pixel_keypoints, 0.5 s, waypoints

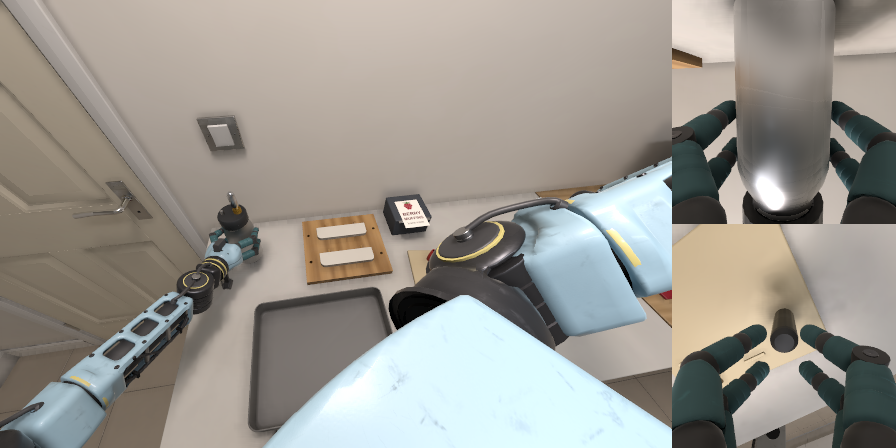R 455 124 597, 0 66 75, 89 35 -30, 27, tips 19 -22 131, 19 21 131, -19 22 131, -19 -22 131. L -269 33 693, 8 -48 87, -100 -6 6, 71, tips 19 43 131, 19 -44 131, -19 -43 131, -19 43 131. Base. Head -47 49. Camera 642, 0 -65 -76

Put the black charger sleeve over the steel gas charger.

R706546553665579546688591544t500500500i500500500m500500500r500500500 L384556501392515500417518501t500485499i499525497m499525497r499475496 B500500500
